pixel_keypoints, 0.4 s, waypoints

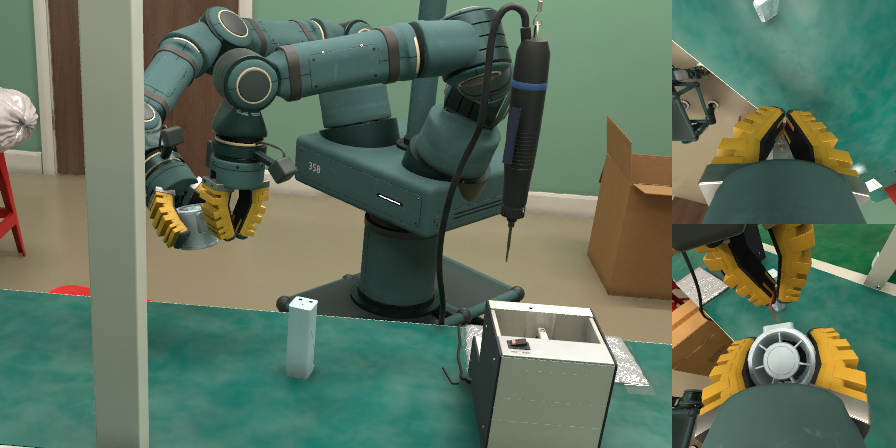R -184 8 1206, 57 74 -36, -72 23 -66, 51. L -136 6 1155, -12 94 31, -80 9 -60, 0. Camera 615, 7 -92 -38

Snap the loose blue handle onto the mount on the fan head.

R322410498382501497346516502 L392373498390509499400505497
